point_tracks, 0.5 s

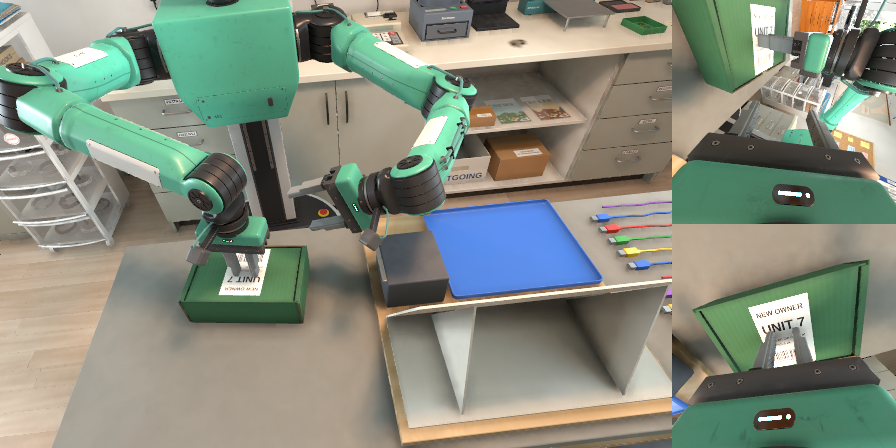R -169 85 742, 5 70 71, -99 -5 11, 25. L -53 -27 708, -85 15 50, -45 -71 -54, 70. Base. Camera 659, -5 -70 -71
0: (229.2, 223.5, 0.656)
1: (256.3, 269.0, 0.739)
2: (232.8, 267.5, 0.744)
10: (365.4, 195.4, 0.648)
11: (293.0, 188.9, 0.683)
12: (317.4, 225.7, 0.732)
base: (0.000, 0.000, 0.000)

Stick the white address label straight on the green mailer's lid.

0: (229.7, 220.9, 0.658)
1: (256.6, 266.4, 0.741)
2: (233.2, 265.0, 0.746)
10: (375.5, 186.9, 0.634)
11: (301.2, 180.6, 0.670)
12: (325.5, 218.6, 0.719)
